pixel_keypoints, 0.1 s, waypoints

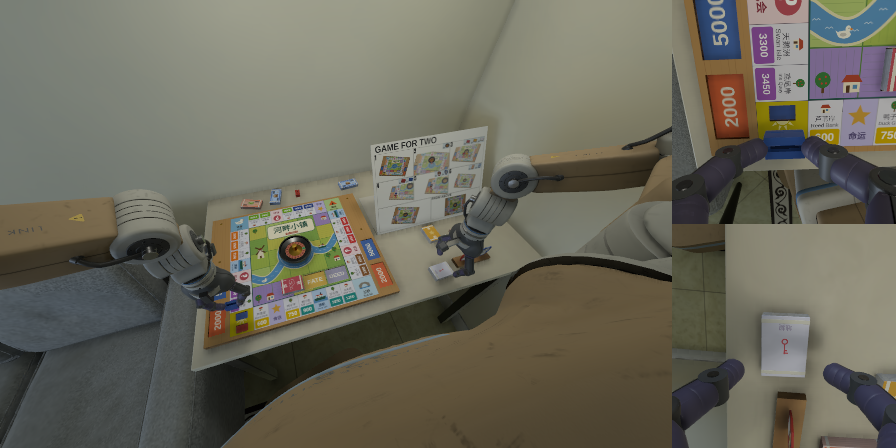R 328 111 652, 0 63 78, -32 -73 60, 58, tips 0 -37 146, 0 37 146. L -253 190 534, 0 63 78, 96 -22 18, 24, tips 0 21 145, 0 -20 146. Base. Camera 640, 0 -63 -78

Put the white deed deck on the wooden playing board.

R628523510617573513603543504t500500500i500500500 L371585499400614498387620502t500490497i500516494 B500500500
